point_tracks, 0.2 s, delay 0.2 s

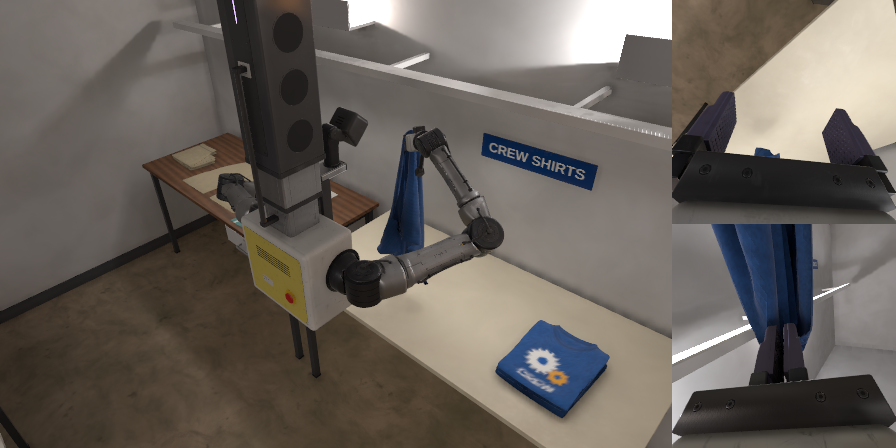R 261 -287 1675, -18 -22 96, -97 17 -14, 5. L -84 53 2074, 7 83 56, 12 -56 82, 94. Base. Camera 1529, -7 -83 -55
0: (424.0, 140.9, 1.560)
1: (415.0, 138.4, 1.677)
2: (408.0, 139.5, 1.674)
10: (312.3, 211.6, 2.008)
11: (317.1, 227.9, 2.121)
12: (312.9, 243.6, 2.028)
base: (0.000, 0.000, 0.000)

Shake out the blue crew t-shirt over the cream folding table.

0: (423.0, 113.7, 1.533)
1: (413.1, 113.3, 1.649)
2: (407.4, 114.1, 1.646)
10: (312.4, 211.5, 2.008)
11: (317.2, 227.7, 2.121)
12: (313.0, 243.5, 2.028)
